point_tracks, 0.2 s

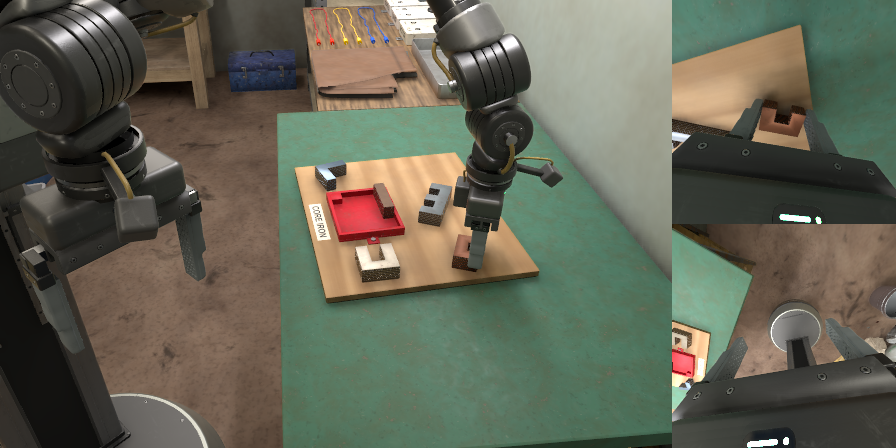R -173 64 506, 1 81 58, -68 43 -59, 110. L 219 36 903, 1 81 58, -29 56 -77, 58. Base. Camera 599, -1 -81 -58
0: (102.7, 178.4, 0.436)
1: (197.2, 261.7, 0.545)
2: (63.8, 337.7, 0.468)
10: (487.9, 179.8, 0.833)
11: (474.2, 261.5, 0.873)
12: (479.4, 231.7, 0.933)
base: (0.000, 0.000, 0.000)

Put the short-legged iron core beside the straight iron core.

0: (102.9, 178.6, 0.436)
1: (197.3, 261.9, 0.545)
2: (64.0, 338.0, 0.468)
10: (487.9, 180.0, 0.833)
11: (474.6, 259.6, 0.877)
12: (479.2, 233.6, 0.929)
